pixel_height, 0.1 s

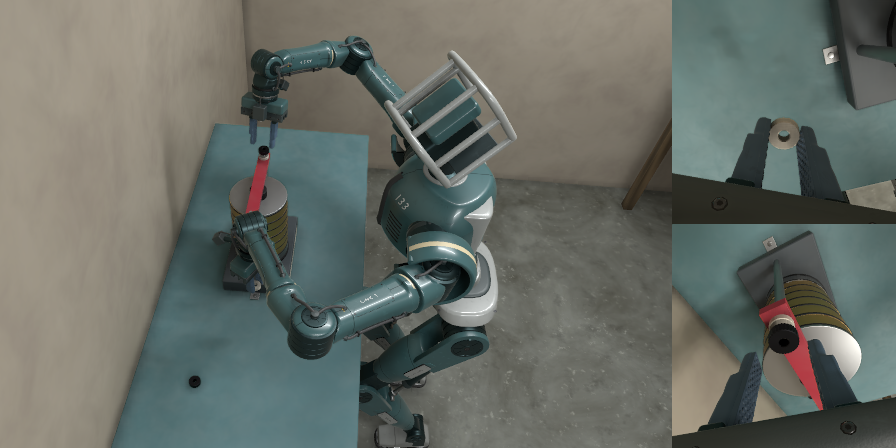R -141 1008 1207, -6 97 -23, 96 0 -27, 42. L -137 1170 862, 0 100 1, 55 -1 83, 24. Base. Camera 1353, 4 74 67, 100 -5 0

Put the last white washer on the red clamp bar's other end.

R262140345513488497500 L253265233500500500476 B500500500
